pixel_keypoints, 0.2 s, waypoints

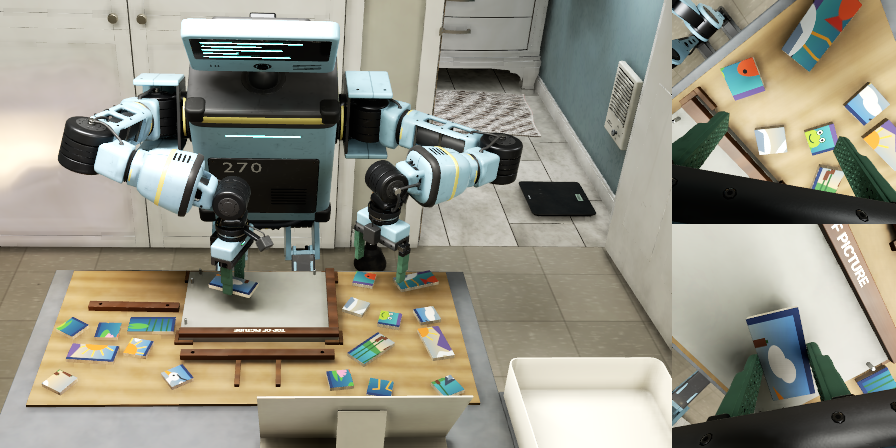R -219 123 1832, -5 84 54, -34 50 -80, 47. L 95 88 1862, -4 84 54, 71 40 -57, 110. Base. Camera 1173, 4 -84 -54

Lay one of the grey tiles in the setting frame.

R424527493428583492421608494 L546490500565578500521540500 B500500500
